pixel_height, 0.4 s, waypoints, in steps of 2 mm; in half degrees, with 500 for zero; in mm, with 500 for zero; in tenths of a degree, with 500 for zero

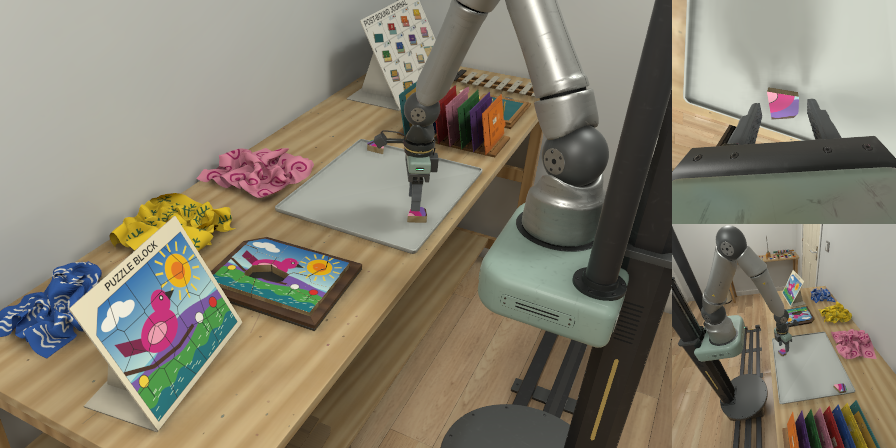R 192 796 1377, 0 100 0, 3 0 100, 56. Base. Camera 1651, 1 53 85, 100 -1 0

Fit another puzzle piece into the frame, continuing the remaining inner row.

R413207415500499500500
